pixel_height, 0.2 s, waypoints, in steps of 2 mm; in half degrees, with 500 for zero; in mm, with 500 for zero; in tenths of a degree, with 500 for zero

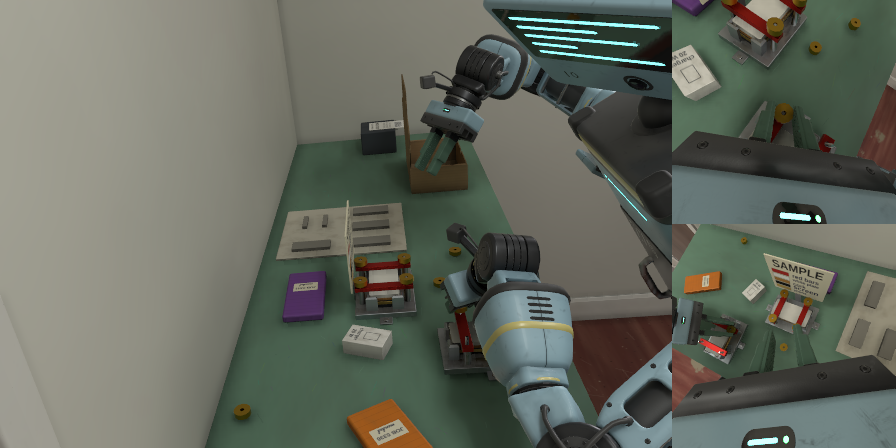R 128 438 1135, -55 76 -34, -53 0 85, 26. L 149 614 926, -23 75 62, 94 0 34, 25. Base. Camera 1506, -5 43 90, 99 11 0

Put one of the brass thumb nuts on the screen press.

R426165534500500500501 L459302446500499500511 B500500500
